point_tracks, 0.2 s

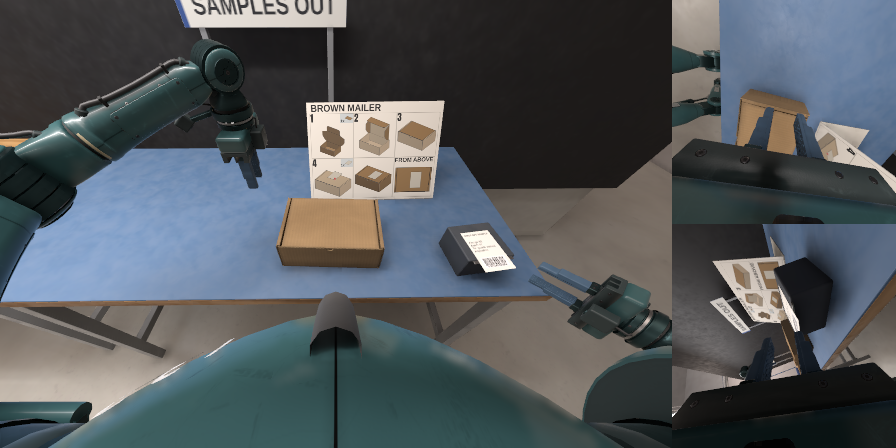R 428 106 466, -60 -47 65, 3 79 61, 30. L -183 -104 502, -1 66 75, -1 -75 66, 30. Base. Head 0 49. Camera 528, 0 -66 -75
0: (623.4, 317.0, 0.388)
1: (547.4, 265.8, 0.451)
2: (534.7, 281.6, 0.481)
10: (236.0, 123.1, 0.411)
11: (255.9, 169.8, 0.518)
12: (250.9, 183.5, 0.485)
base: (0.000, 0.000, 0.000)
head: (-0.001, 0.848)

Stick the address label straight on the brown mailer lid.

0: (604.3, 311.7, 0.407)
1: (532.3, 264.5, 0.473)
2: (521.9, 280.4, 0.502)
10: (236.0, 123.2, 0.411)
11: (255.9, 169.8, 0.518)
12: (250.9, 183.5, 0.485)
head: (-0.001, 0.847)
